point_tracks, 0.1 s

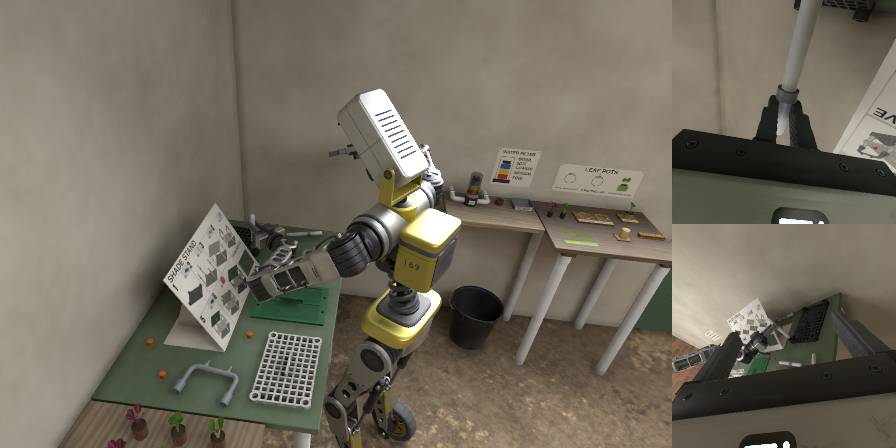R 1 -298 1831, -92 26 -29, -32 -7 94, 110. L -309 2 1645, -67 -44 59, -74 32 -59, 14. Base. Camera 1073, 6 -83 -55
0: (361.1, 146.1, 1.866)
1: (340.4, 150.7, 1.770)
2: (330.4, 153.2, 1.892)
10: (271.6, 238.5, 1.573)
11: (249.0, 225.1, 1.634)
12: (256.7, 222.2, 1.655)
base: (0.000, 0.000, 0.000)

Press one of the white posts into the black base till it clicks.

0: (361.1, 146.1, 1.866)
1: (340.5, 150.7, 1.770)
2: (330.5, 153.2, 1.892)
10: (271.8, 239.7, 1.577)
11: (250.9, 225.8, 1.642)
12: (255.4, 224.0, 1.654)
